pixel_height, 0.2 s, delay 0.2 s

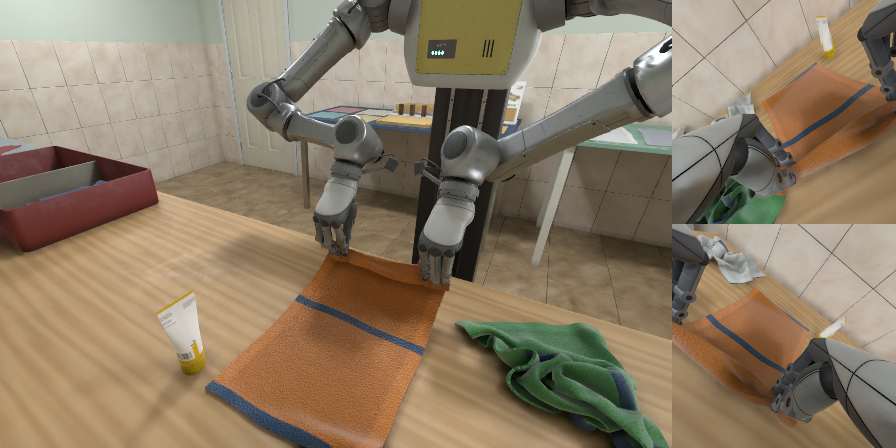R 9 374 621, 7 99 10, -51 12 -85, 2, tips 16 36 135, 26 53 135, 8 56 137, -12 52 132. L 176 373 522, 6 99 10, 50 -12 86, 0, tips 17 -40 134, 26 -53 135, 3 -53 135, -11 -51 131. Base. Camera 473, 0 45 89, 100 1 0

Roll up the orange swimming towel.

R348251072512500493498t507548475i492476487m497483491r500500500 L434276072512501493500t506458477i491525486m503512493r500499500
